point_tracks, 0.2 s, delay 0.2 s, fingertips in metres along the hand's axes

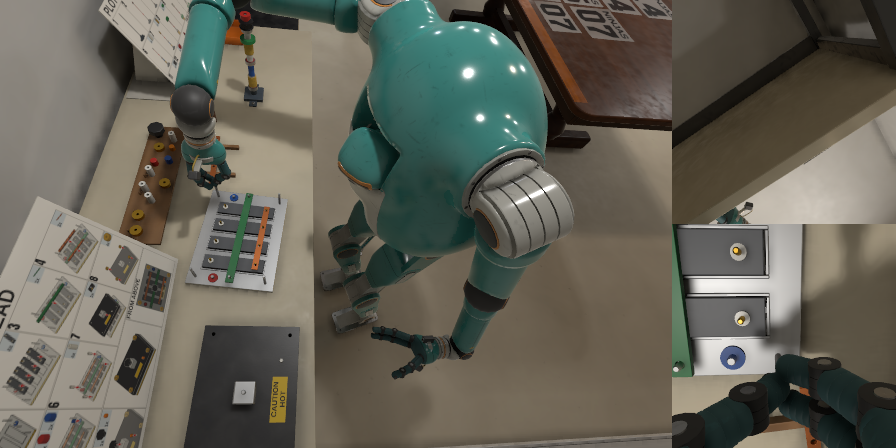R -302 -103 819, -17 48 86, -99 -10 -14, 0, tips 0 -6 145, 12 4 146, -12 4 146. L 134 343 905, -96 -3 -28, 24 42 -88, 126, tips 0 75 145, 12 -74 147, -12 -74 147. Base. Camera 1544, 12 -49 -86
0: (202.3, 147.0, 0.716)
1: (214.9, 180.9, 0.821)
2: (206.3, 179.9, 0.818)
3 thumb: (0.000, -0.006, 0.145)
4 index: (0.012, 0.004, 0.146)
5 middle: (-0.012, 0.004, 0.146)
10: (424.9, 347.8, 0.938)
11: (396.1, 373.0, 0.841)
12: (375.8, 332.0, 0.969)
13 thumb: (0.000, 0.075, 0.145)
14 index: (0.012, -0.074, 0.147)
15 middle: (-0.012, -0.074, 0.147)
base: (0.000, 0.000, 0.000)

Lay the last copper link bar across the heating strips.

0: (200.2, 129.7, 0.720)
1: (218.2, 166.2, 0.826)
2: (198.9, 164.2, 0.819)
3 thumb: (0.000, -0.022, 0.146)
4 index: (0.012, 0.021, 0.147)
5 middle: (-0.012, 0.021, 0.147)
